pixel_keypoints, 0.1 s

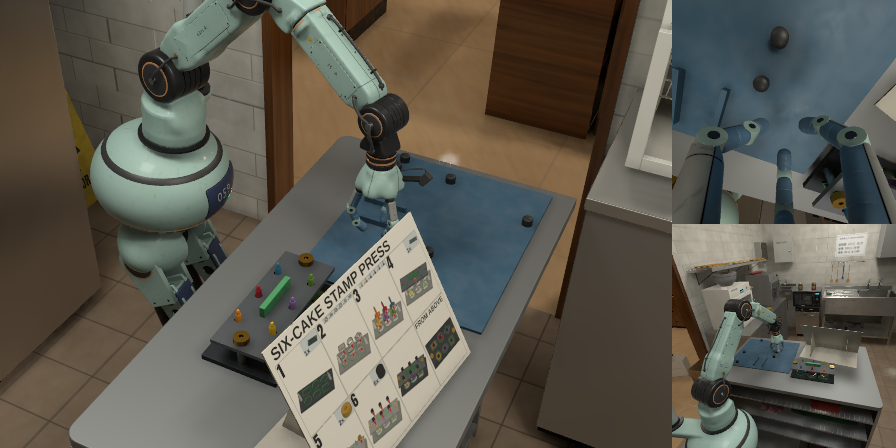R 84 2 1842, -2 80 60, -51 51 -69, 40, tips 0 -28 146, 25 14 146, -24 14 147. Base. Camera 1211, 2 -79 -61

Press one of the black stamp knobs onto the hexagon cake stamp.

R551428507553486509542513505t500499500i500499500m500500500
